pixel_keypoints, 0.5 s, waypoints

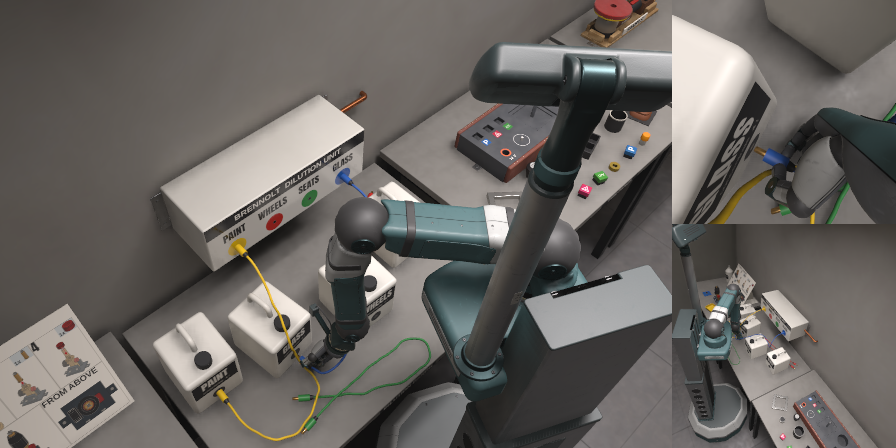R -75 352 1535, -73 63 26, 42 11 90, 3, tips 19 34 107, 18 58 108, 6 45 63. Base. Camera 1469, 0 -61 -79

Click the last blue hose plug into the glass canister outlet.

R504668499468711501470710497t501522485i505478485m500500500 B500500500
